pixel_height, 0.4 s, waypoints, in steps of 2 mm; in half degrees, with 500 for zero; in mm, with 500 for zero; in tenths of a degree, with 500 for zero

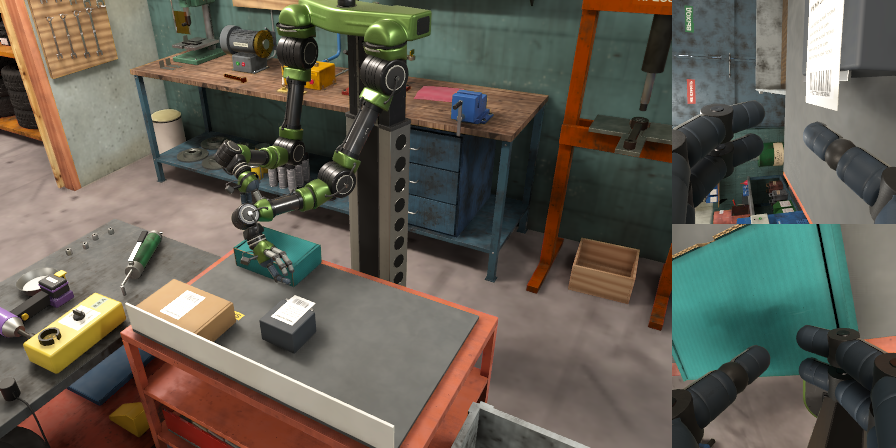R -312 980 1699, 21 92 -32, -68 37 64, 17, tips 0 -18 146, 12 16 147, -12 16 147. L -190 1009 1385, 63 21 -75, -14 98 16, 24, tips 0 21 146, 12 -21 147, -12 -20 146. Base. Camera 1968, -2 52 86, 100 4 0

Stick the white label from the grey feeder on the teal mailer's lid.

R255215493500500500500t500500500i500499500m500499500 L284275479500500500499t500500500i500501500m500500500 B501499500
